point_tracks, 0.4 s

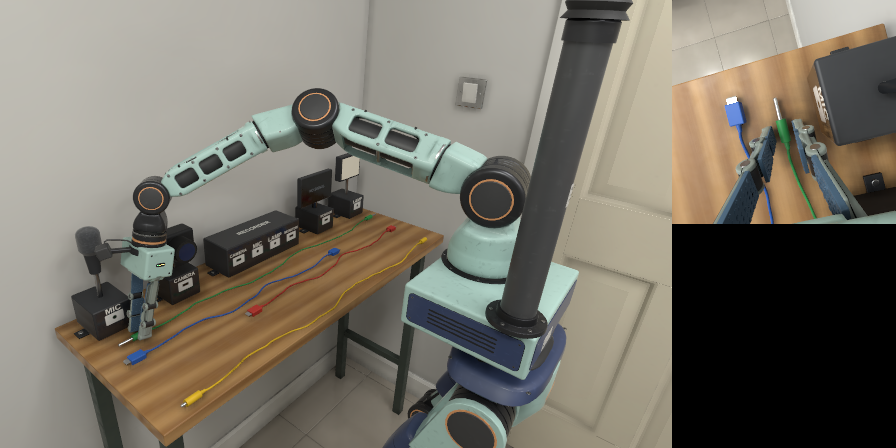R -407 211 921, -19 95 23, -78 -29 56, 26. Base. Camera 622, 4 -91 -42
0: (144.9, 270.6, 0.893)
1: (145.4, 328.8, 0.908)
2: (133.6, 319.6, 0.934)
base: (0.000, 0.000, 0.000)

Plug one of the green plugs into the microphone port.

0: (145.7, 274.1, 0.897)
1: (144.9, 330.9, 0.915)
2: (135.6, 323.6, 0.935)
